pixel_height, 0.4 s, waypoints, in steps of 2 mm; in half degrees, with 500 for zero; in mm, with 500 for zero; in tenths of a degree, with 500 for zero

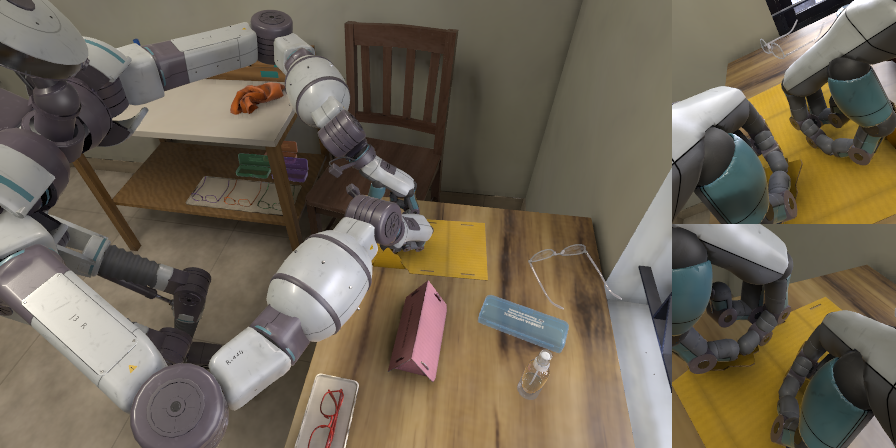R 76 800 678, -17 96 21, 93 9 35, 0, tips 24 48 132, 28 63 133, 9 56 80. L 70 773 750, 1 99 -16, -98 4 18, 0, tips 24 -48 131, 28 -67 133, 9 -55 79. Base. Camera 1548, -7 71 70, 100 10 0

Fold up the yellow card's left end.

R399253367499500502500t501506499i501496499m500500500 L394223383496500501500t500499502i500501502m500501514 B500500500
